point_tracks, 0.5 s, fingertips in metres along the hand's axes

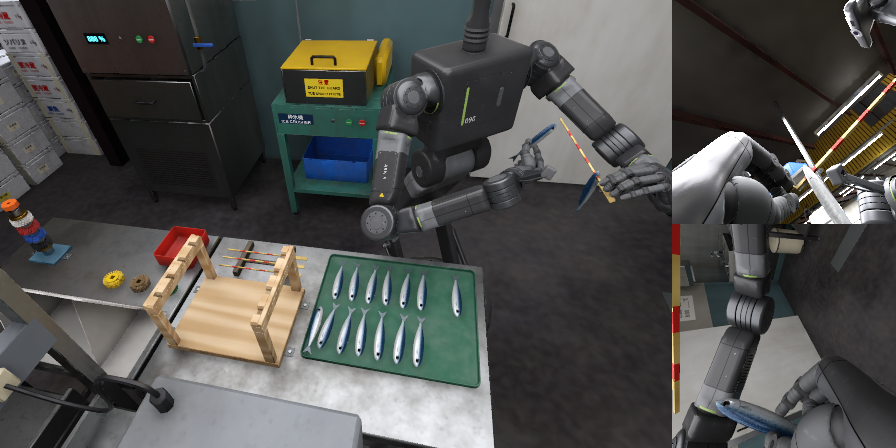R 522 -206 1030, 22 -88 42, 78 42 47, 8, tips 16 30 124, 16 61 126, 6 45 63, -10 43 56, -22 42 51. L 582 -78 829, -97 20 14, 24 71 66, 0, tips 17 -44 124, 21 -57 126, 5 -54 125, -12 -51 121, -27 -51 110. Base. Camera 876, -7 -73 -68
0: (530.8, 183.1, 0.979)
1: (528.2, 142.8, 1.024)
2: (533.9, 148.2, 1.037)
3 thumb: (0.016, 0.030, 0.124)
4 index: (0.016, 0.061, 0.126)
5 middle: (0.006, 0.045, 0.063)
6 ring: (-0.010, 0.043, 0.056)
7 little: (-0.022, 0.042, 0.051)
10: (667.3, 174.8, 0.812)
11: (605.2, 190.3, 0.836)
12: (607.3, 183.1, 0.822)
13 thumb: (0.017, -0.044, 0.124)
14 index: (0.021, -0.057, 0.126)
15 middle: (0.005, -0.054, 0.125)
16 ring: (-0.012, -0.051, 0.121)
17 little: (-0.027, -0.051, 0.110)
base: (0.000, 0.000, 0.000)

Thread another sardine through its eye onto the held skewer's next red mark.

0: (531.6, 184.9, 0.976)
1: (530.0, 144.9, 1.021)
2: (533.8, 148.9, 1.031)
3 thumb: (0.016, 0.041, 0.121)
4 index: (0.017, 0.051, 0.122)
5 middle: (0.006, 0.044, 0.063)
7 little: (-0.021, 0.042, 0.051)
10: (667.3, 176.1, 0.813)
11: (605.8, 192.1, 0.835)
12: (607.0, 184.0, 0.824)
13 thumb: (0.009, -0.068, 0.112)
14 index: (0.020, -0.039, 0.119)
15 middle: (0.004, -0.049, 0.122)
16 ring: (-0.012, -0.049, 0.120)
